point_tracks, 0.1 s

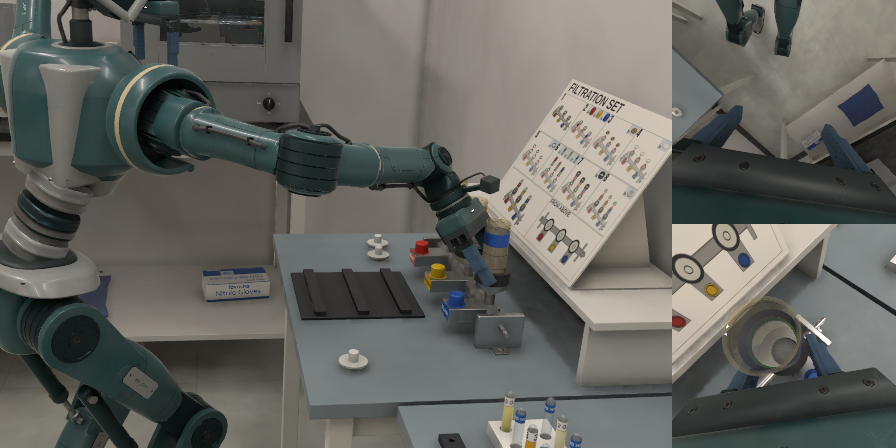R 264 80 1380, 52 86 1, -44 28 -85, 59. L -388 -358 1771, -5 94 33, -72 -27 64, 110. Base. Camera 1391, 5 -94 -33
0: (455.4, 209.3, 1.378)
1: (498.5, 263.1, 1.413)
2: (485.5, 278.4, 1.346)
10: (153.5, -0.9, 1.731)
11: (137.6, 52.6, 1.812)
12: (172.7, 60.9, 1.729)
base: (0.000, 0.000, 0.000)

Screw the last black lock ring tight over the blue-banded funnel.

0: (455.6, 208.6, 1.380)
1: (499.4, 262.0, 1.419)
2: (483.3, 279.3, 1.342)
10: (153.4, -0.8, 1.731)
11: (137.5, 52.7, 1.813)
12: (172.6, 60.9, 1.729)
